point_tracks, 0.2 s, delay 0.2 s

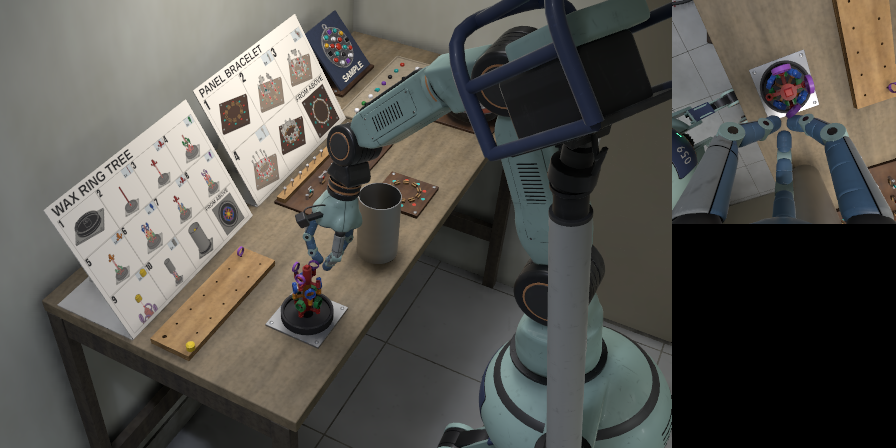R -19 68 1535, -20 83 52, -21 -56 80, 9, tips 0 -12 146, 11 6 146, -11 7 146. Base. Camera 1186, 1 -76 -65
0: (338.2, 205.5, 1.473)
1: (326.8, 263.3, 1.524)
2: (323.6, 254.2, 1.547)
3: (0.000, -0.012, 0.146)
4: (0.011, 0.006, 0.146)
5: (-0.011, 0.007, 0.146)
base: (0.000, 0.000, 0.000)

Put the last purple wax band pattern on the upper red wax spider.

0: (329.0, 201.9, 1.478)
1: (324.9, 259.1, 1.534)
2: (319.1, 251.1, 1.553)
4: (0.009, 0.005, 0.146)
5: (-0.010, 0.006, 0.146)
